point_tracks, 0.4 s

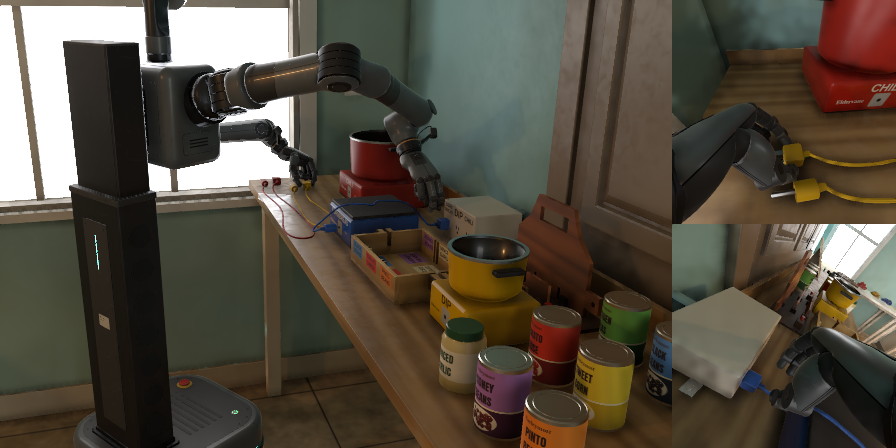R 243 -53 1734, 16 93 34, 29 29 -91, 31, tips 16 23 123, 26 71 125, 6 71 124, -13 40 67. L -101 -134 2214, 18 95 -26, -88 3 -48, 14, tips 17 -25 123, 25 -68 125, 6 -44 75, -13 -40 67. Base. Camera 574, 1 -95 -31
0: (424.7, 157.2, 1.692)
1: (425.8, 199.5, 1.757)
2: (434.1, 204.8, 1.710)
3: (0.016, 0.023, 0.123)
4: (0.026, 0.071, 0.125)
5: (0.006, 0.071, 0.124)
6: (-0.013, 0.040, 0.067)
10: (298.2, 148.0, 2.245)
11: (299.4, 181.9, 2.206)
12: (308.9, 181.8, 2.223)
13: (0.017, -0.025, 0.123)
14: (0.025, -0.068, 0.125)
15: (0.006, -0.044, 0.075)
16: (-0.013, -0.040, 0.067)
base: (0.000, 0.000, 0.000)

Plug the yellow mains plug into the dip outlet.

0: (424.7, 157.2, 1.692)
1: (425.8, 199.6, 1.757)
2: (434.1, 204.8, 1.710)
3: (0.017, 0.023, 0.123)
6: (-0.013, 0.040, 0.066)
10: (298.2, 148.0, 2.245)
11: (301.4, 181.9, 2.210)
12: (306.9, 181.8, 2.219)
13: (0.018, -0.037, 0.121)
14: (0.024, -0.057, 0.122)
15: (0.006, -0.044, 0.074)
